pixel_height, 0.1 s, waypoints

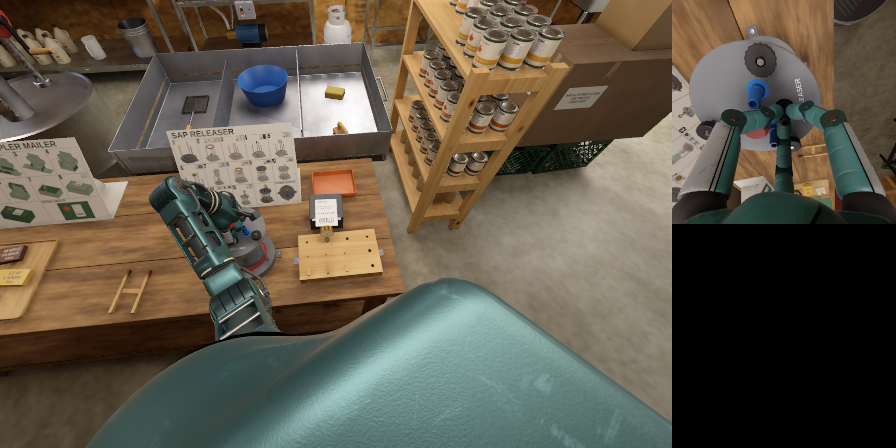R -293 673 394, -5 100 -4, -63 -6 -77, 6, tips 0 -10 151, 10 6 151, -10 6 151. Base. Head -46 57. Camera 880, 0 84 54, 100 0 0

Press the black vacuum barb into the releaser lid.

R231235210498500499525t500527482i466482470m533481470 B500500500 E503500
